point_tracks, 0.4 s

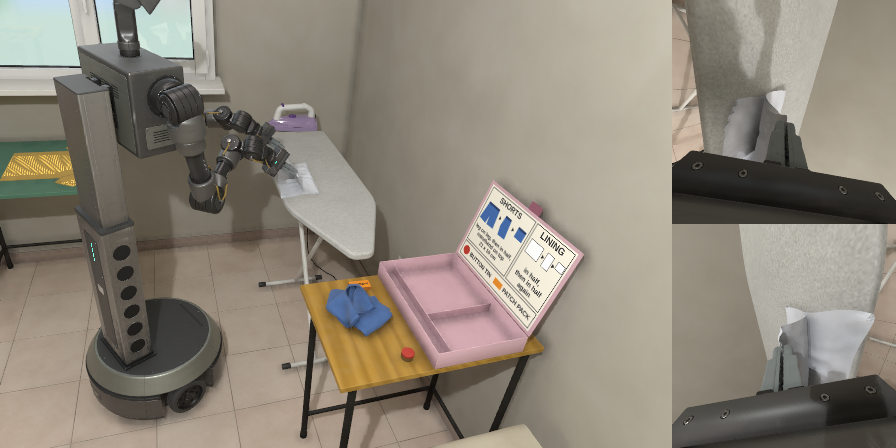R -171 -211 1958, 66 34 66, -58 79 17, 2. L -241 -335 2143, 74 44 51, 63 -72 -29, 2. Base. Camera 1049, 9 -84 -53
0: (270.0, 157.5, 1.878)
1: (294.1, 168.2, 1.956)
2: (291.0, 172.7, 1.960)
10: (257.8, 132.2, 2.082)
11: (281.7, 145.0, 2.140)
12: (278.6, 148.8, 2.147)
base: (0.000, 0.000, 0.000)

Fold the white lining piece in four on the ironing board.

0: (264.2, 165.1, 1.889)
1: (288.2, 175.7, 1.967)
2: (285.4, 179.7, 1.971)
10: (253.8, 139.4, 2.093)
11: (277.5, 152.1, 2.151)
12: (274.8, 155.5, 2.157)
